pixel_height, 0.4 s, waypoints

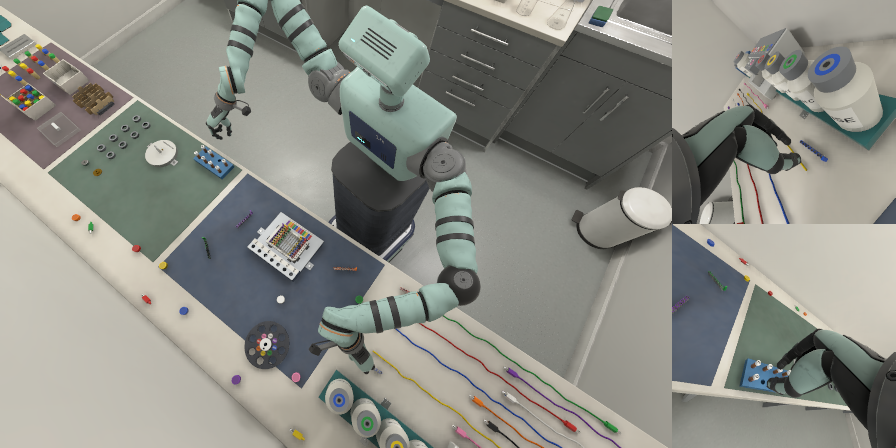R -397 819 669, 0 100 0, -89 0 -46, 8, tips 12 24 105, 13 53 105, 5 36 63. L 47 886 -28, 0 100 1, -69 0 72, 8, tips 13 -25 105, 13 -54 105, 6 -36 63. Base. Camera 1012, -2 92 38, 100 2 0

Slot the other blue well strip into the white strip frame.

R223134193500500500501t500501500i500500500m500500499 L358360057500455500499t500500500i500500500m500500500 B500500500
